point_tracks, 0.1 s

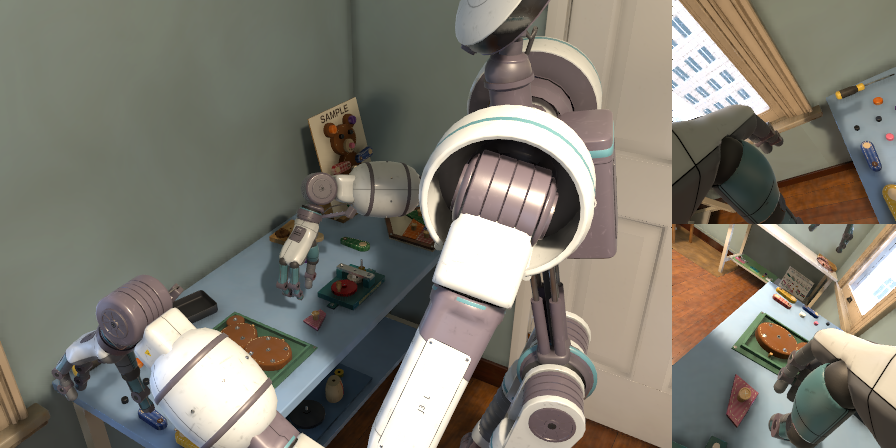R -86 158 1675, 4 87 49, -60 41 -68, 27, tips 22 34 153, 34 81 154, 9 81 154. L -386 291 1144, 5 87 50, 94 13 -32, 119, tips 21 13 152, 30 -130 154, 6 -130 154. Base. Camera 1045, -4 -87 -50
0: (297.8, 245.3, 1.615)
1: (306.7, 281.6, 1.691)
2: (294.9, 290.5, 1.659)
3: (0.022, 0.034, 0.153)
4: (0.034, 0.081, 0.154)
5: (0.009, 0.081, 0.154)
10: (94.3, 338.3, 1.084)
11: (144.4, 401.9, 1.122)
12: (77.1, 384.3, 1.166)
13: (0.021, 0.013, 0.152)
14: (0.030, -0.130, 0.154)
15: (0.006, -0.130, 0.154)
base: (0.000, 0.000, 0.000)

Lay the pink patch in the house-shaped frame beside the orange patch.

0: (299.9, 247.7, 1.613)
1: (308.6, 284.0, 1.688)
2: (296.8, 293.0, 1.656)
5: (0.009, 0.082, 0.154)
10: (94.2, 338.5, 1.084)
11: (144.3, 402.1, 1.122)
12: (77.0, 384.5, 1.166)
